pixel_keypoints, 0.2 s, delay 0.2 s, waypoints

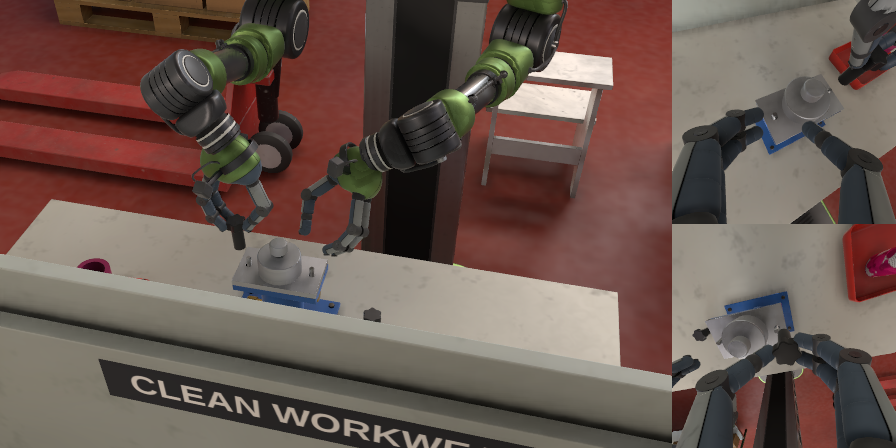R -151 -4 1176, 0 75 66, -94 -23 26, 20, tips 0 -17 143, 12 19 146, -12 19 146. L -25 19 1196, -49 85 18, -71 -51 48, 42, tips 0 29 145, 12 -30 146, -12 -30 146. Base. Camera 1835, -1 -75 -66

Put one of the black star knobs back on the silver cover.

R404411506419505509403504502t500525488i500477491m500474489 L530428489486523490518545503t500498501i500504501m500504501 B500500500
